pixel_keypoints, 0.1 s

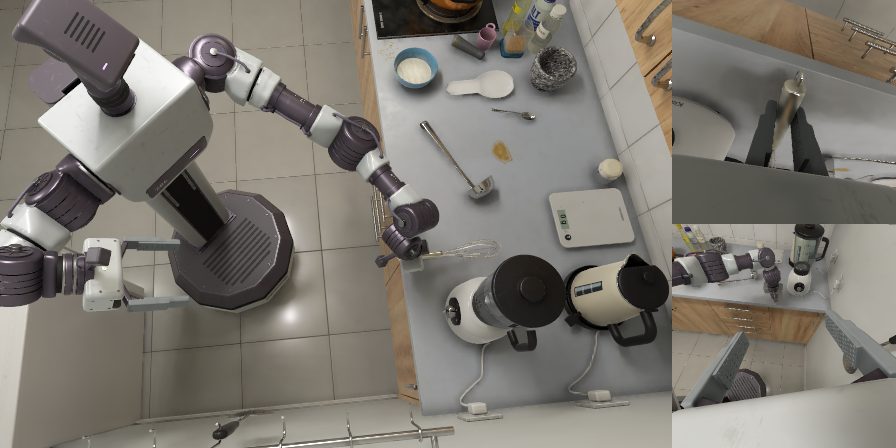R -275 83 775, 83 4 55, 31 79 -53, 104. L 228 95 1260, 33 26 91, -11 -94 31, 20. Camera 2120, 1 -31 -95

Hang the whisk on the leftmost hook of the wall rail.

R262573500336527500345618500 L573535491580543490581553494
